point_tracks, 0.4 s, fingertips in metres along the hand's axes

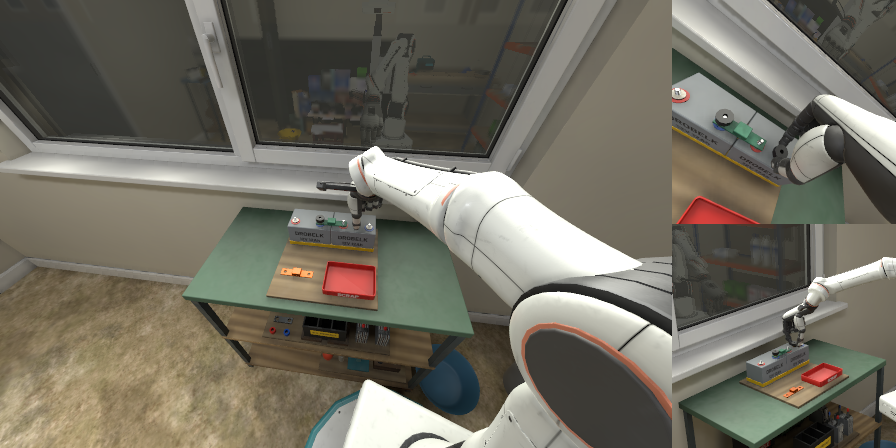R 69 -13 751, -1 73 68, 12 -67 73, 10, tips 21 45 176, 22 89 178, 9 64 89, -15 60 80, -31 59 73. Camera 644, 0 -73 -69
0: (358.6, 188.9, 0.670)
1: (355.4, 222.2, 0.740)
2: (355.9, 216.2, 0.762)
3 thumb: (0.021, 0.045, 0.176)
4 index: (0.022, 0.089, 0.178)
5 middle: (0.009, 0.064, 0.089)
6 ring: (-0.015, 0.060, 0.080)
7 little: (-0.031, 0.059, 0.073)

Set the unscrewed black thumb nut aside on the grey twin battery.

0: (358.5, 191.8, 0.677)
1: (355.5, 224.5, 0.747)
2: (356.0, 218.3, 0.769)
3 thumb: (0.021, 0.044, 0.176)
4 index: (0.022, 0.090, 0.178)
6 ring: (-0.014, 0.060, 0.080)
7 little: (-0.030, 0.059, 0.073)
